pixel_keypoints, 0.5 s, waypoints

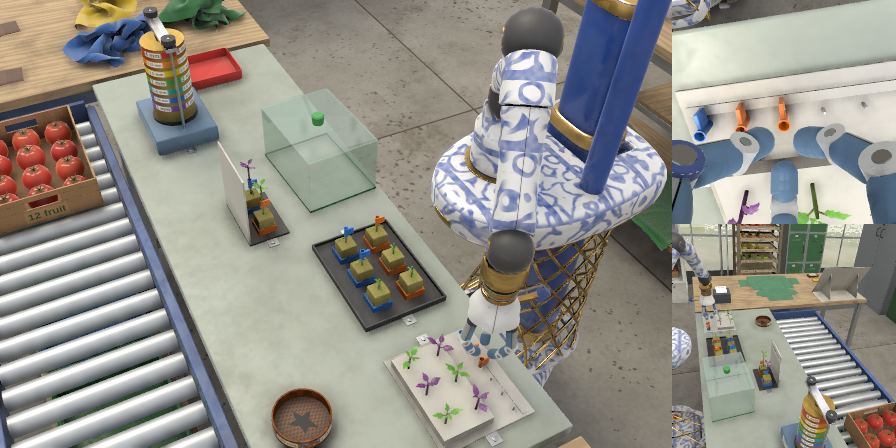R 267 220 1263, -1 72 70, -21 68 -70, 15, tips 0 -16 146, 14 8 146, -14 8 147. Base. Camera 1105, 0 -72 -70

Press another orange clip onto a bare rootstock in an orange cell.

R654635521644682521643710518t500500500i500500500m500500500 B500500500
